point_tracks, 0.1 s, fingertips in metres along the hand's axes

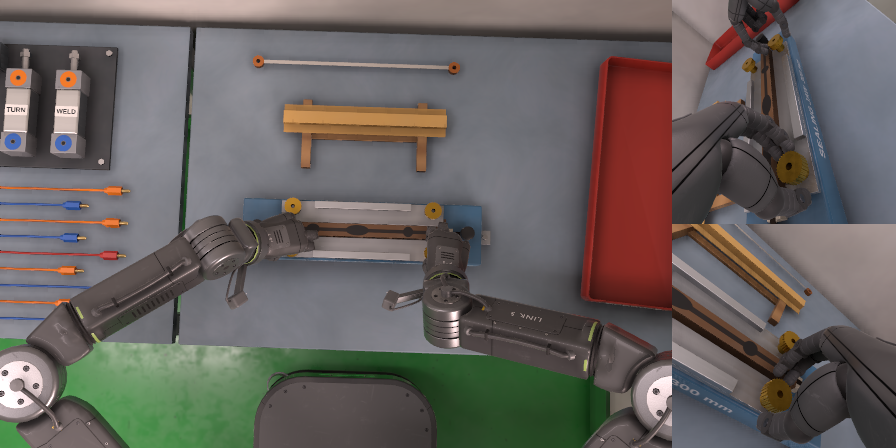R 155 48 1171, 0 12 99, 17 -98 11, 35, tips 13 15 104, 20 63 105, 5 63 106, -8 34 55, -18 33 50. L -76 39 1174, -2 12 99, -96 27 -5, 35, tips 13 -15 104, 20 -63 106, 6 -63 105, -8 -34 56, -18 -33 50. Base. Camera 1240, 0 -11 -99
0: (441.8, 246.4, 1.052)
1: (428.2, 269.4, 1.168)
2: (433.4, 235.8, 1.174)
3 thumb: (0.013, 0.015, 0.104)
4 index: (0.020, 0.063, 0.105)
5 middle: (0.005, 0.063, 0.106)
6 ring: (-0.008, 0.034, 0.055)
7 little: (-0.018, 0.033, 0.050)
10: (284.8, 240.2, 1.055)
11: (272.1, 251.5, 1.172)
12: (304.7, 242.3, 1.175)
13 thumb: (0.013, -0.015, 0.104)
14 index: (0.020, -0.063, 0.106)
15 middle: (0.006, -0.063, 0.105)
16 ring: (-0.008, -0.034, 0.056)
17 little: (-0.018, -0.033, 0.050)
base: (0.000, 0.000, 0.000)

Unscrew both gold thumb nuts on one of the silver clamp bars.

0: (441.2, 246.3, 1.052)
1: (419.5, 263.3, 1.170)
2: (441.7, 241.7, 1.174)
3 thumb: (0.013, 0.018, 0.104)
4 index: (0.020, 0.059, 0.105)
5 middle: (0.005, 0.059, 0.106)
6 ring: (-0.008, 0.033, 0.055)
10: (284.0, 241.3, 1.053)
11: (274.5, 241.7, 1.173)
12: (303.4, 252.9, 1.172)
13 thumb: (0.013, -0.018, 0.104)
14 index: (0.020, -0.058, 0.105)
15 middle: (0.006, -0.060, 0.105)
